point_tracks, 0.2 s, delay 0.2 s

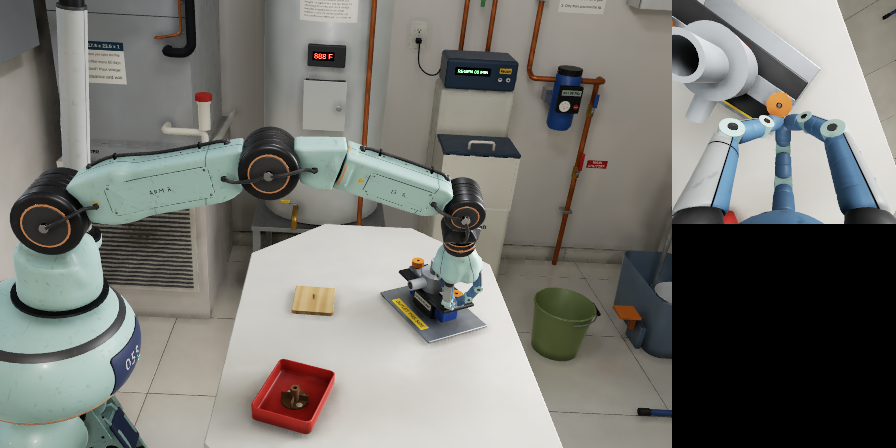R 240 156 1305, 6 76 65, 51 53 -68, 0, tips 0 -10 144, 8 4 143, -4 1 141. Base. Camera 807, 5 -89 -45
0: (457.1, 257.2, 1.228)
1: (450.2, 297.3, 1.312)
2: (456.5, 303.3, 1.298)
3: (0.000, -0.010, 0.144)
4: (0.008, 0.004, 0.143)
5: (-0.004, 0.001, 0.141)
base: (0.000, 0.000, 0.000)

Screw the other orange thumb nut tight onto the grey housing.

0: (458.1, 255.4, 1.228)
1: (453.5, 294.6, 1.314)
2: (455.7, 301.9, 1.299)
3: (0.000, -0.004, 0.142)
4: (0.000, 0.000, 0.139)
5: (0.002, -0.001, 0.139)
base: (0.000, 0.000, -0.001)
